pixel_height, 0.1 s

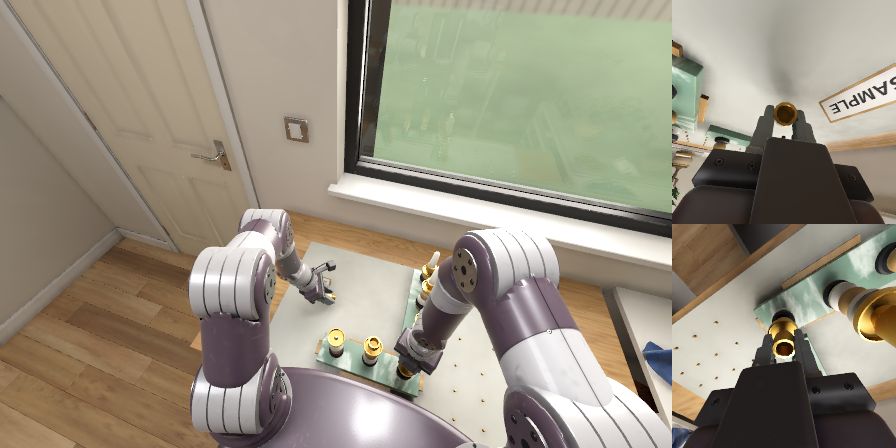R 191 768 215, 0 100 0, -79 0 61, 29. L -23 850 446, 48 88 6, -15 1 99, 29. Base. Camera 904, 0 74 68, 100 0 0

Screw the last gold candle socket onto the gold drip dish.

R408362135500500500472 L328295057496513532471 B500500500
